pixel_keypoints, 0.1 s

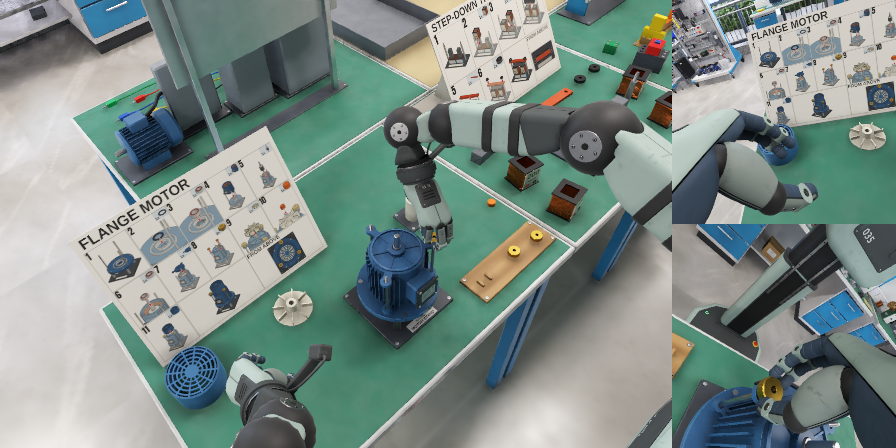R 174 21 889, 9 63 77, 35 70 -62, 19, tips 13 24 104, 20 56 105, 5 55 105, -9 34 54. L -89 210 715, 29 17 94, 91 26 -33, 38, tips 13 -14 104, 20 -65 106, 5 -65 106, -8 -34 56. Base. Camera 902, -10 -63 -77

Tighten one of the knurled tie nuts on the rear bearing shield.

R601447499594508494599524504t501513496i499494499m500494498r500500498 L397733499454729500421708498t500500500i500500500m500500500r500500500 B500500500
